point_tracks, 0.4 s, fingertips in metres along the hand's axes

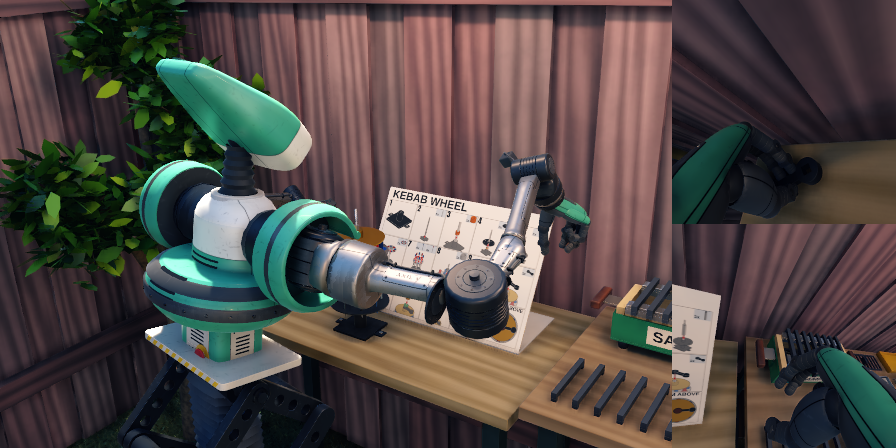R 444 45 1468, -3 87 50, 92 -17 34, 34, tips 15 22 124, 24 71 126, 6 71 126, -10 40 66, -22 39 59. L -85 70 2271, 5 93 36, -8 37 -93, 7, tips 15 -35 124, 24 -56 126, 6 -58 125, -10 -40 61, -21 -40 55. Base. Camera 888, -5 -93 -36
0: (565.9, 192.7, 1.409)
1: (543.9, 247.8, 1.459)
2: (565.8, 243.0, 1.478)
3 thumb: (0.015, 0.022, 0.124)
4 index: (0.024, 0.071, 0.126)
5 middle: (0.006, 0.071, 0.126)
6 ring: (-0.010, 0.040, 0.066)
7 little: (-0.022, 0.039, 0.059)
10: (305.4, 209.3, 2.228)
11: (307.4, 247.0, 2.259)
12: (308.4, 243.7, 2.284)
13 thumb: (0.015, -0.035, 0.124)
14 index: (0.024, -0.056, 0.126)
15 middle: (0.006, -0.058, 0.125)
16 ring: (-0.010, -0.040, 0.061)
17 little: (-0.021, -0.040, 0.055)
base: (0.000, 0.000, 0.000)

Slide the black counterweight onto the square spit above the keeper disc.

0: (565.9, 192.7, 1.409)
1: (544.0, 247.8, 1.459)
2: (565.8, 243.0, 1.478)
3 thumb: (0.015, 0.023, 0.124)
5 middle: (0.006, 0.071, 0.125)
7 little: (-0.021, 0.040, 0.059)
10: (305.6, 204.5, 2.217)
11: (307.6, 242.0, 2.252)
12: (308.6, 239.5, 2.270)
13 thumb: (0.017, -0.052, 0.119)
14 index: (0.022, -0.047, 0.123)
15 middle: (0.005, -0.051, 0.122)
16 ring: (-0.010, -0.040, 0.058)
17 little: (-0.021, -0.040, 0.052)
